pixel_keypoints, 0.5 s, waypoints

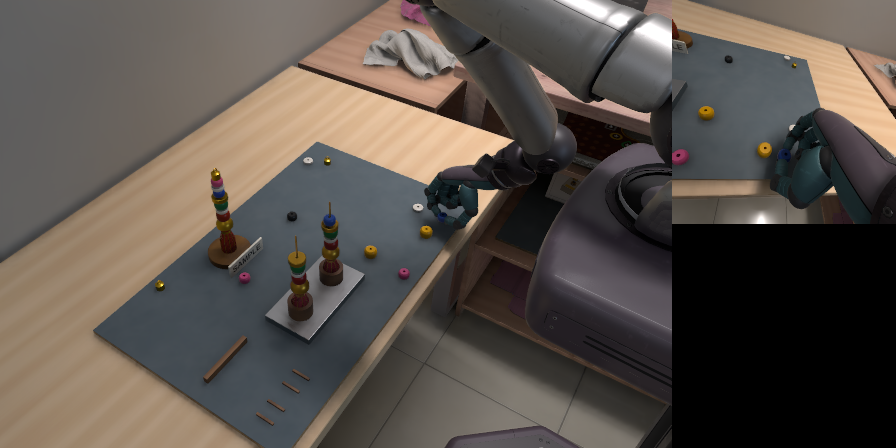R 187 -5 1051, -27 82 50, -58 -56 60, 5, tips 18 32 106, 18 61 108, 6 44 69, -10 40 61, -21 40 54. Base. Camera 1512, -1 -73 -68

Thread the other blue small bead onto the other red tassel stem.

R598385378571486391565475391t500504498i501494497m500500495r500500496l500500497 B500501500
